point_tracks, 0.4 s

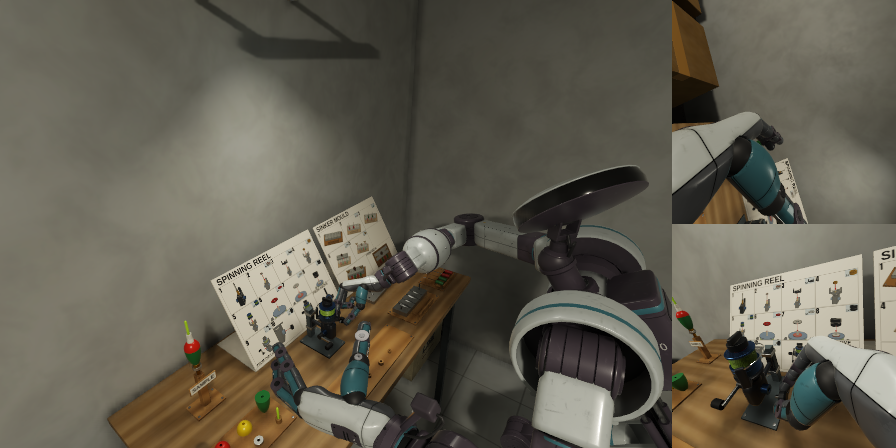R 22 304 1130, -38 90 -19, -83 -25 50, 4, tips 22 40 153, 24 74 155, 9 55 79. L -22 194 566, -14 -51 85, 96 -28 -1, 119, tips 21 14 152, 30 -130 154, 6 -130 154. Base. Camera 817, -3 -91 -41
0: (355.7, 282.1, 1.153)
1: (345.0, 318.2, 1.124)
2: (338.7, 315.3, 1.136)
3: (0.022, 0.040, 0.153)
4: (0.024, 0.074, 0.155)
5: (0.009, 0.055, 0.079)
10: (331.2, 414.5, 0.464)
11: (362.5, 330.2, 0.565)
12: (280.4, 354.1, 0.566)
13: (0.021, 0.014, 0.152)
14: (0.030, -0.130, 0.154)
15: (0.006, -0.130, 0.154)
base: (0.000, 0.000, 0.000)

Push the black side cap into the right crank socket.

0: (352.5, 283.2, 1.153)
1: (340.4, 318.7, 1.122)
2: (335.4, 316.4, 1.133)
3: (0.025, 0.060, 0.145)
4: (0.027, 0.052, 0.146)
5: (0.009, 0.056, 0.079)
10: (330.9, 414.6, 0.464)
11: (362.3, 330.3, 0.565)
12: (280.2, 354.2, 0.566)
13: (0.021, 0.013, 0.152)
